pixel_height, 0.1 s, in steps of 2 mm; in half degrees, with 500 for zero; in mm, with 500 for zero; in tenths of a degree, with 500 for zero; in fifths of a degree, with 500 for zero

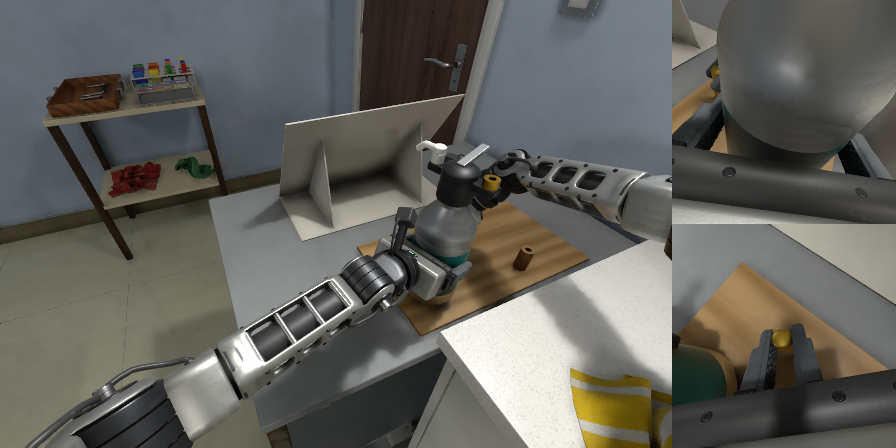R 186 450 527, -63 76 17, 26 0 96, 16. L 185 410 410, 70 34 63, 67 0 -74, 93. Base. Head -15 40. Camera 1308, 0 64 77, 100 0 0

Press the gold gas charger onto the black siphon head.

R425221436500501500484 L438251449500500500490 B500500500
